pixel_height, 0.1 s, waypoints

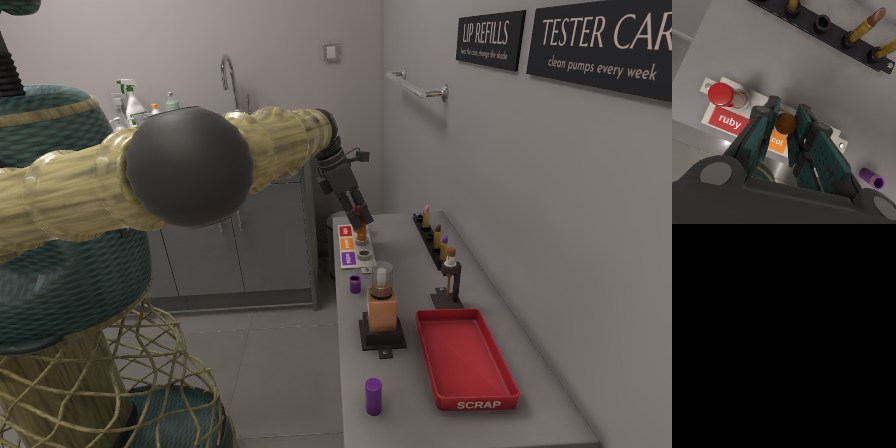R 35 394 845, 37 93 6, 18 -1 -98, 21. Camera 473, -2 44 90, 100 5 0

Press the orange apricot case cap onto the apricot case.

R360224055500501501479
